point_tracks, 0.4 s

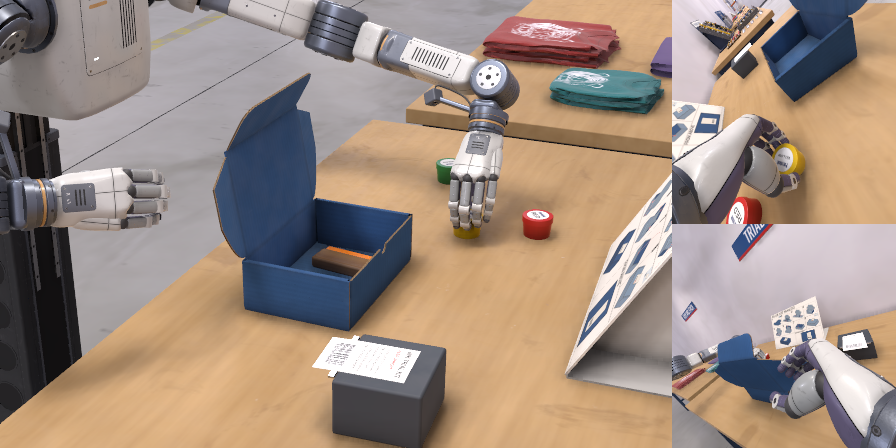R -257 -49 1462, 40 -3 92, 91 -9 -40, 32, tips 15 24 124, 21 70 125, 4 70 126, -12 70 122, -27 72 109. L 214 -16 1839, 1 91 41, 36 -38 85, 44, tips 15 -17 125, 21 -75 126, 3 -76 126, -12 -69 122, -27 -71 110. Base. Camera 1571, 0 -91 -41
0: (85.7, 185.0, 1.352)
1: (124.1, 187.5, 1.472)
2: (157.1, 183.7, 1.452)
3: (0.015, 0.024, 0.124)
4: (0.021, 0.070, 0.125)
5: (0.004, 0.070, 0.126)
6: (-0.012, 0.070, 0.122)
7: (-0.027, 0.072, 0.109)
10: (467.2, 145.4, 1.791)
11: (468.9, 206.5, 1.867)
12: (459.0, 220.7, 1.812)
13: (0.015, -0.017, 0.125)
14: (0.021, -0.075, 0.126)
15: (0.003, -0.076, 0.126)
16: (-0.012, -0.069, 0.122)
17: (-0.027, -0.071, 0.110)
base: (0.000, 0.000, 0.000)

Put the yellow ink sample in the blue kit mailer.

0: (85.9, 184.9, 1.352)
1: (124.3, 187.4, 1.472)
2: (157.2, 183.6, 1.452)
3: (0.015, 0.023, 0.124)
6: (-0.012, 0.071, 0.122)
10: (466.9, 130.7, 1.779)
11: (467.5, 194.3, 1.849)
12: (459.8, 204.9, 1.807)
13: (0.016, -0.036, 0.121)
14: (0.020, -0.063, 0.123)
15: (0.004, -0.069, 0.124)
16: (-0.012, -0.068, 0.122)
17: (-0.027, -0.070, 0.109)
